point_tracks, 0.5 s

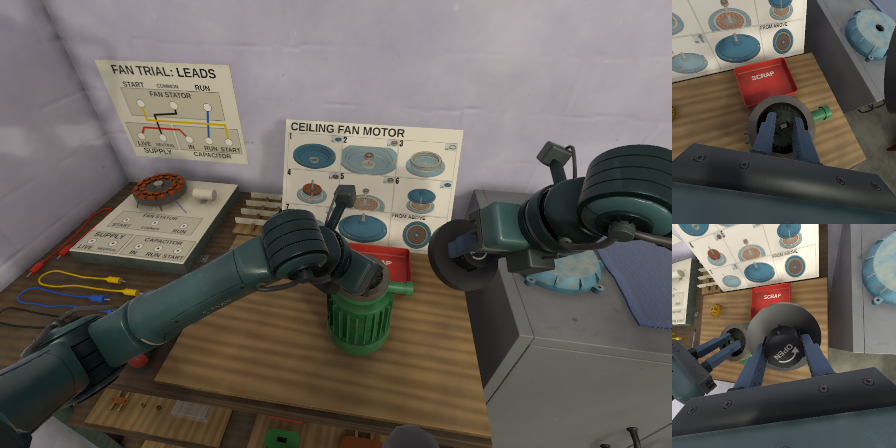R 196 38 456, -20 30 93, 98 10 18, 48. L 43 75 530, 42 26 87, 76 42 -49, 23. Base. Head 12 40. Camera 578, 0 -77 -64
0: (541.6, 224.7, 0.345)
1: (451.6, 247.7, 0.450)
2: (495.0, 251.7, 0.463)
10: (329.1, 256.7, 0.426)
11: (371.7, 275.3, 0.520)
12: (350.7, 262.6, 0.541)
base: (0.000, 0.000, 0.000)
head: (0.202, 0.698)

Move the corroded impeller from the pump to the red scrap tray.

0: (541.9, 224.4, 0.344)
1: (454.8, 247.8, 0.451)
2: (492.2, 251.2, 0.461)
10: (329.0, 230.9, 0.398)
11: (368.0, 251.8, 0.498)
12: (357.7, 245.8, 0.507)
